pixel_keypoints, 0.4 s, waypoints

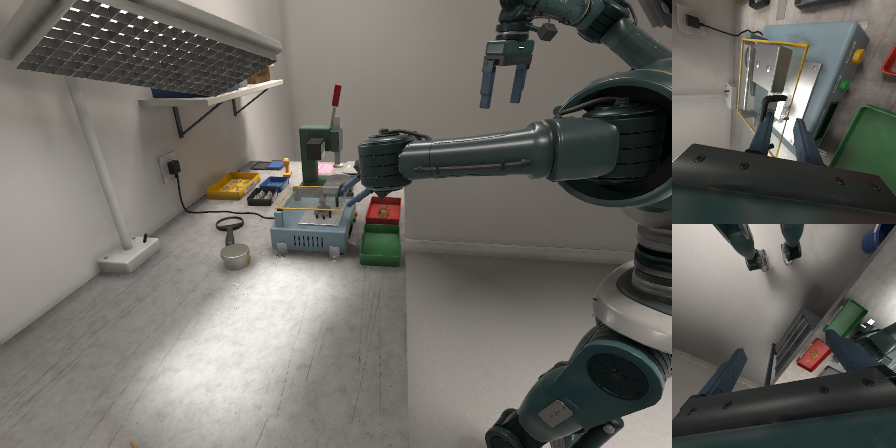R 376 -282 797, 3 90 44, -81 28 -51, 110. L 28 -70 922, -74 55 40, 66 72 24, 28. Camera 476, -3 -90 -44

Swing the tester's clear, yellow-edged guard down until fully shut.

R673226500 L543423505514475506501452504
